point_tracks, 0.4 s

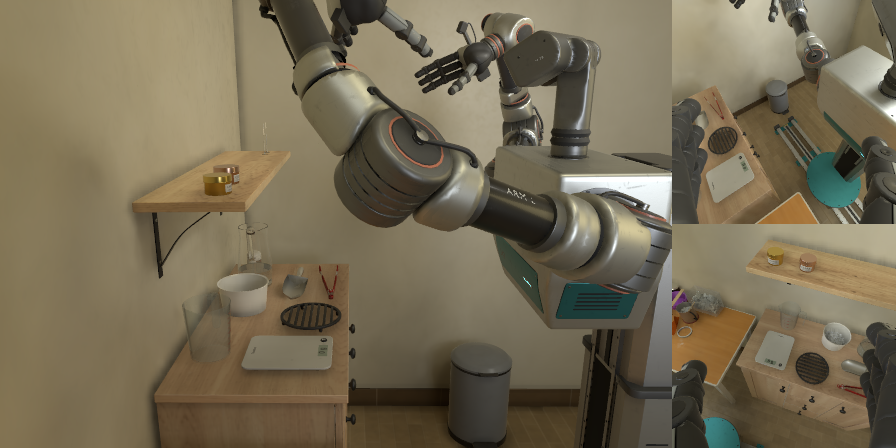R 249 -338 1299, -81 58 -5, -32 -37 87, 126, tips 0 -75 145, 23 74 147, 0 74 147, -23 74 147. L 77 -294 871, 44 32 84, 80 28 -53, 126, tips 0 76 145, 23 -74 147, 0 -74 147, -23 -74 147. Base. Camera 677, -1 -97 -26
0: (476.8, 56.2, 1.305)
1: (452.7, 88.3, 1.235)
2: (423.4, 79.9, 1.363)
3: (0.000, -0.075, 0.145)
4: (0.023, 0.074, 0.147)
5: (0.000, 0.074, 0.147)
6: (-0.023, 0.074, 0.147)
10: (351.3, -7.6, 0.770)
11: (421.6, 47.6, 0.832)
12: (345.8, 38.2, 0.909)
13: (0.000, 0.076, 0.145)
14: (0.023, -0.074, 0.147)
15: (0.000, -0.074, 0.147)
16: (-0.023, -0.074, 0.147)
base: (0.000, 0.000, 0.000)

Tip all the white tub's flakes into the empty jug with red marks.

0: (476.6, 56.4, 1.307)
1: (452.6, 88.4, 1.236)
2: (423.4, 80.1, 1.364)
10: (351.3, -7.6, 0.771)
11: (421.5, 47.6, 0.833)
12: (345.8, 38.3, 0.911)
base: (0.000, -0.098, 0.000)
